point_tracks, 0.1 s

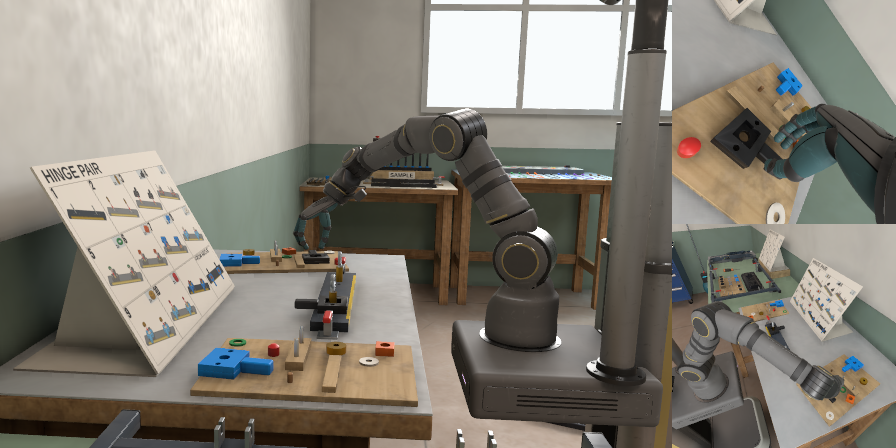R -53 48 1441, -2 99 17, -99 1 -16, 24, tips 13 21 104, 20 57 105, 6 57 105. Base. Camera 327, 2 -99 -17
0: (313.0, 192.5, 1.421)
1: (321.6, 243.4, 1.444)
2: (303.1, 243.6, 1.437)
3: (0.013, 0.021, 0.104)
4: (0.020, 0.057, 0.105)
5: (0.006, 0.057, 0.105)
base: (0.000, 0.000, 0.000)

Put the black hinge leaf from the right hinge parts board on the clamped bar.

0: (312.6, 199.9, 1.424)
1: (321.2, 250.6, 1.447)
2: (302.5, 250.9, 1.440)
3: (0.013, 0.021, 0.105)
5: (0.005, 0.057, 0.105)
